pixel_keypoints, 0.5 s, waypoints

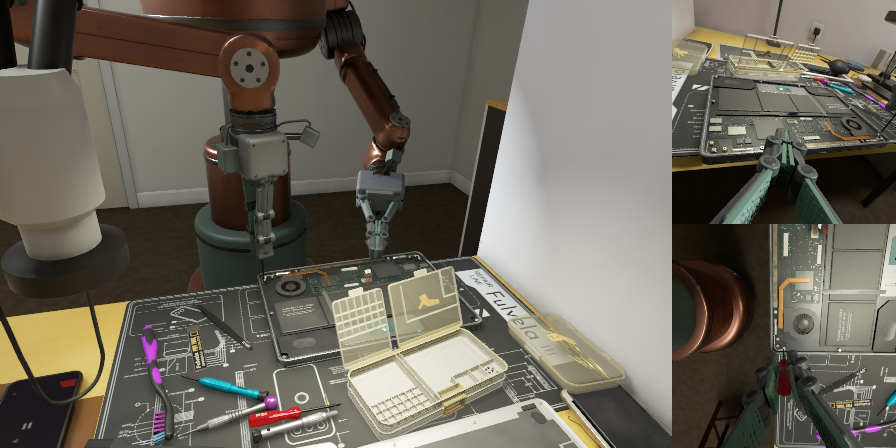R -118 30 678, -2 89 45, 54 39 -74, 12. L 73 41 781, -12 72 -69, -99 -8 9, 0. Camera 422, 3 -89 -45

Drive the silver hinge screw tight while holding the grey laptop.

R420420507430524498420530514 L542467503534534504545536504
